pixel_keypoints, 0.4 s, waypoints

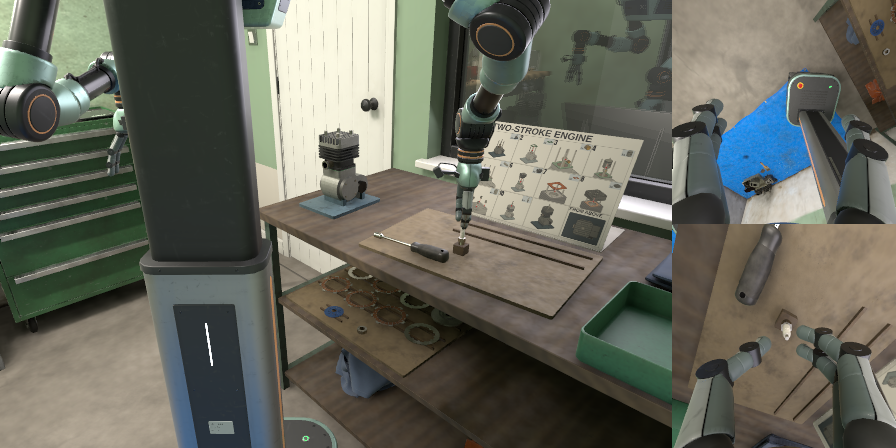R 316 -13 1111, 2 92 40, 21 -39 90, 28, tips 0 -23 145, 12 22 147, -12 22 147. L -475 -137 1106, 3 92 39, 100 -2 -3, 126, tips 0 75 145, 12 -74 147, -12 -74 147. Base. Camera 540, -2 -92 -40

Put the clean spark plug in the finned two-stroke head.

R630424503626499499625487505t500500500i500501500m500501500 L297342500336414501278416500 B500500500
